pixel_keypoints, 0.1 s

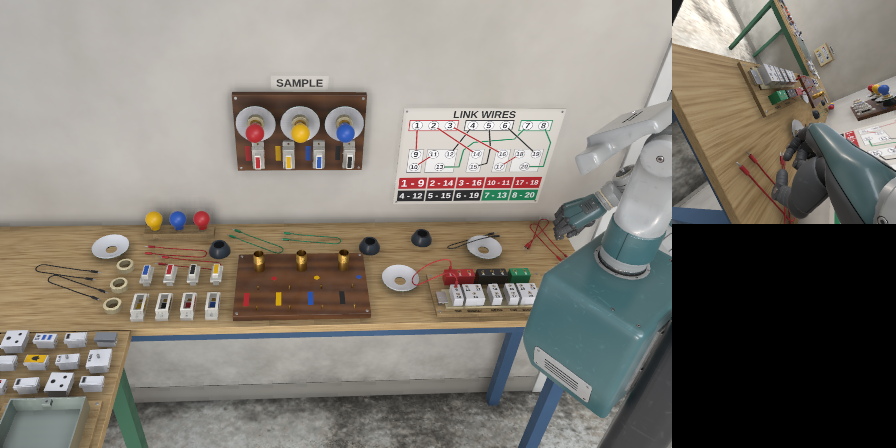R 614 37 1599, -26 58 77, -89 17 -43, 5, tips 18 33 106, 18 62 108, 7 43 74, -10 40 66, -21 39 60. Base. Camera 1916, 3 -78 -63

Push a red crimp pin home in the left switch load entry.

R750485508728523508719526506t500500500i500500500m500500500r500500500l500500500 B500500500
